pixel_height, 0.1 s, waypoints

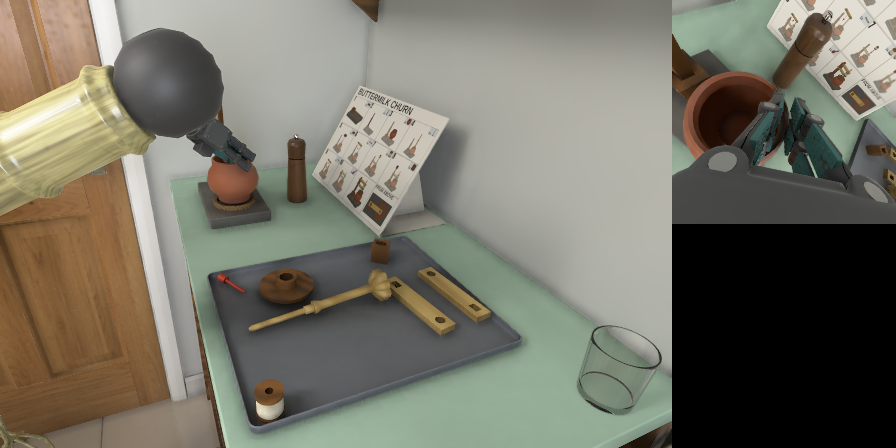R -223 364 1045, 56 68 47, 76 -20 -62, 12. Base. Camera 521, 1 46 89, 100 -3 0

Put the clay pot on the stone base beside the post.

R243163148500501500488 B500500500
